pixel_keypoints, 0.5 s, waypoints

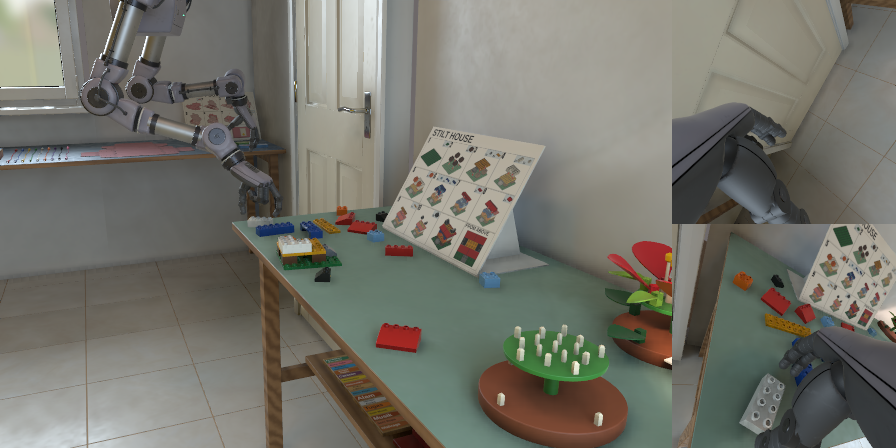R -207 -37 1605, 0 97 26, 99 4 -15, 76, tips 15 1 124, 25 92 125, 5 93 126, -11 40 66, -27 38 59. L -366 -310 2206, -49 77 41, -87 -42 -26, 96, tips 15 12 123, 26 -105 124, 5 -106 125, -16 -106 122, -39 -101 104. Base. Camera 428, 0 -97 -26

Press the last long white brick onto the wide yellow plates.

R423426506406489506443491506t500501500i500500500m500500500r500500499l500500500 L415334500387364500415385500l500499499 B500500500
